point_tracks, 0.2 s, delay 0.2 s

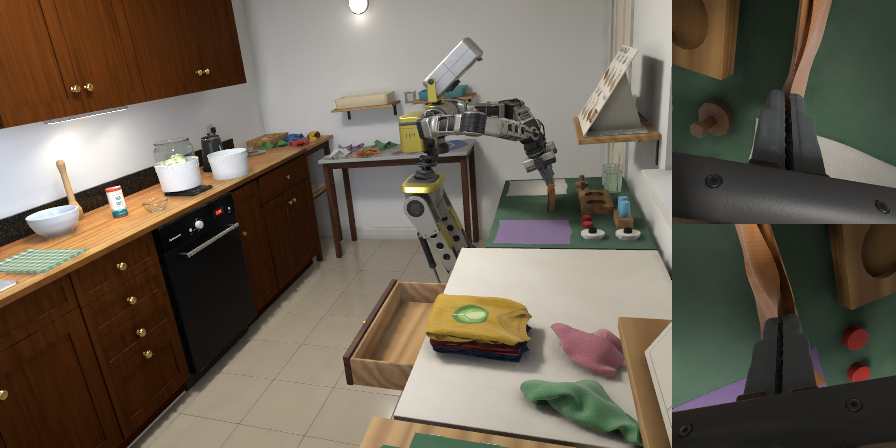R 840 -164 1995, 47 86 19, 80 -32 -50, 2. L 898 -213 2119, 42 90 10, -80 32 50, 2. Base. Camera 1501, -14 -94 -31
0: (536.1, 154.4, 1.973)
1: (545.3, 182.5, 2.001)
2: (550.9, 180.5, 1.990)
10: (538.5, 145.8, 2.107)
11: (546.6, 173.1, 2.125)
12: (552.0, 171.1, 2.113)
base: (0.000, 0.000, 0.000)

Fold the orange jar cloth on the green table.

0: (528.9, 161.6, 1.994)
1: (540.8, 188.5, 2.016)
2: (545.7, 186.3, 2.005)
10: (531.4, 152.7, 2.127)
11: (542.3, 178.8, 2.139)
12: (546.9, 176.7, 2.129)
